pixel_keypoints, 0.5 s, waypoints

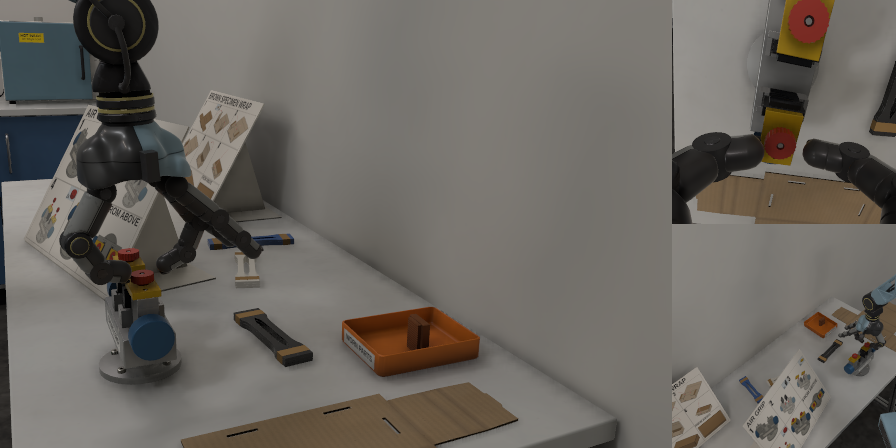R -220 57 775, 2 96 29, 82 -18 54, 29, tips 0 -28 158, 30 124 158, 0 25 160, -30 124 157. Base. Camera 399, 2 -97 -26

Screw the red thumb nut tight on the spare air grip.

R297421499292579503325568495t500505500i500500500m500495500r500500501 B500500500
